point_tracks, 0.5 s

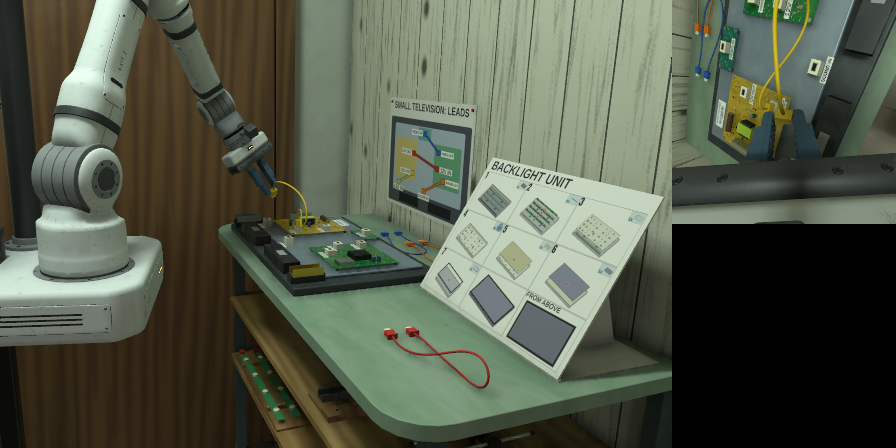R -157 -88 1486, 51 80 30, -64 59 -50, 18. Base. Camera 426, 2 -97 -24
0: (240.9, 143.7, 1.450)
1: (274.6, 181.6, 1.495)
2: (263.5, 190.6, 1.476)
base: (0.000, 0.000, 0.000)

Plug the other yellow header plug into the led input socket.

0: (203.6, 141.8, 1.451)
1: (236.6, 178.8, 1.507)
2: (234.8, 182.7, 1.490)
